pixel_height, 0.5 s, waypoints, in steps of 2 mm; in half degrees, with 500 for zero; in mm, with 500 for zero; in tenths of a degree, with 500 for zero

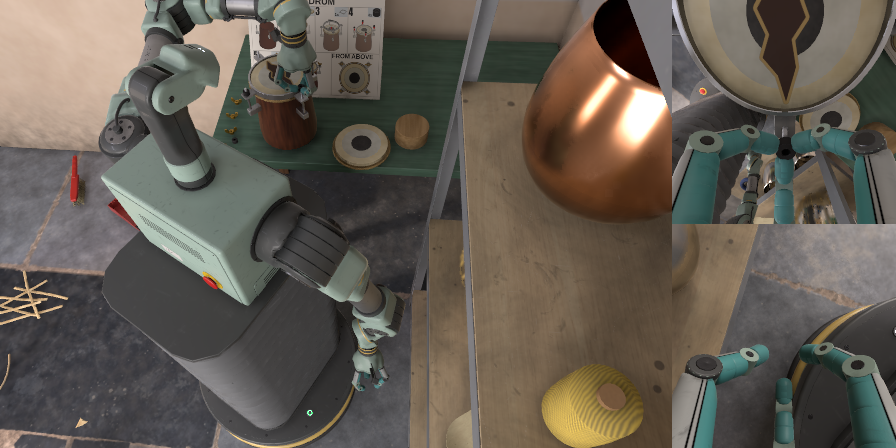R 36 1506 352, 1 91 -42, -94 15 30, 36, tips 0 -26 146, 22 13 147, -22 13 147. L -128 836 933, 0 100 0, 39 0 92, 13, tips 0 16 132, 12 -7 132, -12 -6 132. Base. Camera 1839, -4 85 53, 100 4 0

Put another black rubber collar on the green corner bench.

R368381166500500500501t500500501i501500500m500500500 L286082506500500500487t500497498i496502498m504503497 B500500500
